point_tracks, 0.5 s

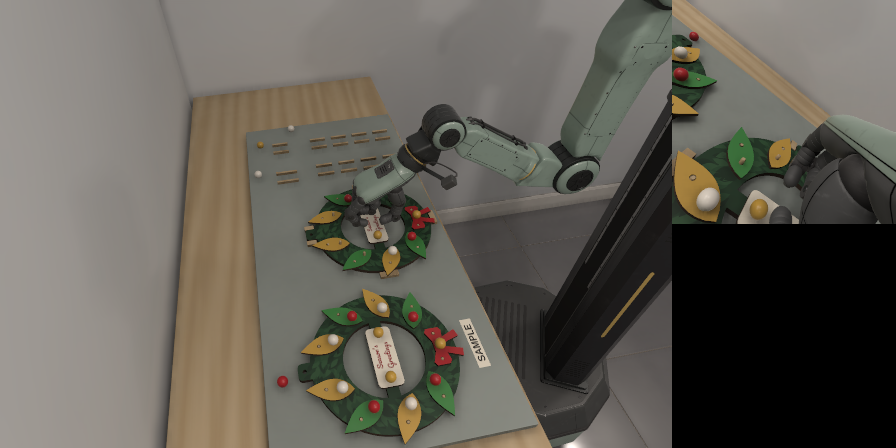R 82 0 990, -4 70 71, -98 11 -16, 12, tips 22 34 129, 23 78 130, 8 52 89, -13 48 79. Base. Camera 1636, -3 -69 -72
0: (377.6, 181.9, 0.904)
1: (378.8, 222.2, 0.992)
2: (364.9, 223.7, 0.987)
3: (0.022, 0.034, 0.129)
4: (0.023, 0.078, 0.130)
5: (0.008, 0.052, 0.089)
6: (-0.013, 0.048, 0.079)
base: (0.000, 0.000, 0.000)

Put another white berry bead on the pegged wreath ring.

0: (378.2, 181.4, 0.903)
1: (379.4, 221.8, 0.992)
2: (365.4, 223.3, 0.986)
3: (0.022, 0.033, 0.129)
4: (0.023, 0.079, 0.130)
base: (0.034, 0.000, 0.000)
